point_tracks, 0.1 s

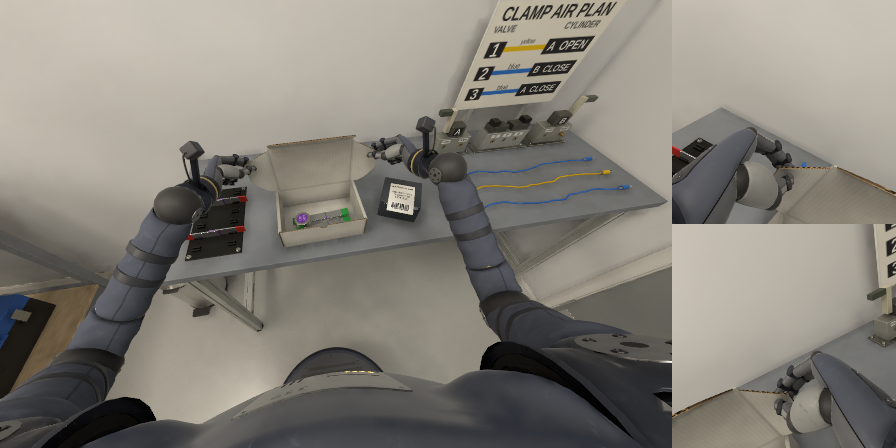R 99 -196 622, -83 3 56, 34 -77 54, 0, tips 15 43 122, 23 54 124, 5 55 124, -10 43 56, -22 42 51. L -221 -146 587, 66 -20 73, 66 61 -43, 0, tips 17 -44 121, 24 -55 123, 10 -57 124, -10 -41 57, -21 -41 52. Camera 1435, 0 -58 -81
0: (414.9, 142.5, 0.555)
1: (369.6, 154.7, 0.617)
2: (371.4, 150.4, 0.628)
3: (0.015, 0.043, 0.122)
4: (0.023, 0.054, 0.124)
5: (0.005, 0.055, 0.124)
6: (-0.010, 0.043, 0.056)
7: (-0.022, 0.042, 0.051)
10: (200.4, 168.2, 0.500)
11: (252.4, 169.1, 0.583)
12: (248.6, 165.3, 0.592)
13: (0.017, -0.044, 0.121)
14: (0.024, -0.055, 0.123)
15: (0.010, -0.057, 0.124)
16: (-0.010, -0.041, 0.057)
17: (-0.021, -0.041, 0.052)

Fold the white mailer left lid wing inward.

0: (409.8, 150.5, 0.539)
1: (365.7, 157.5, 0.611)
2: (368.9, 153.5, 0.621)
3: (0.022, 0.071, 0.107)
4: (0.020, 0.041, 0.118)
5: (0.005, 0.040, 0.115)
6: (-0.010, 0.043, 0.055)
10: (210.0, 175.4, 0.487)
11: (257.5, 171.0, 0.579)
12: (252.3, 167.9, 0.586)
13: (0.020, -0.069, 0.107)
14: (0.021, -0.043, 0.118)
15: (0.005, -0.040, 0.116)
16: (-0.010, -0.042, 0.056)
17: (-0.021, -0.041, 0.051)
